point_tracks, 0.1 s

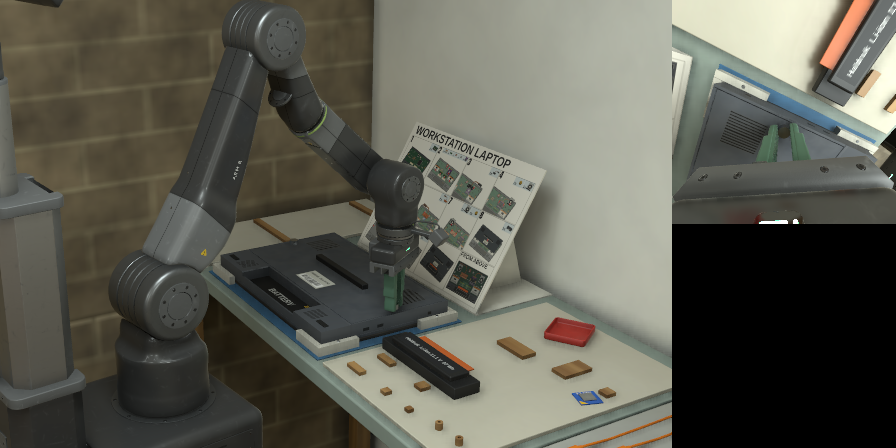R 104 141 1879, -1 94 35, -47 30 -83, 16. Base. Camera 827, 1 -94 -34
0: (394.4, 238.9, 1.838)
1: (396.8, 297.0, 1.894)
2: (388.3, 304.3, 1.864)
base: (0.000, 0.000, 0.000)

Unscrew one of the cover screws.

0: (394.4, 238.8, 1.838)
1: (391.9, 298.4, 1.888)
2: (392.9, 303.0, 1.869)
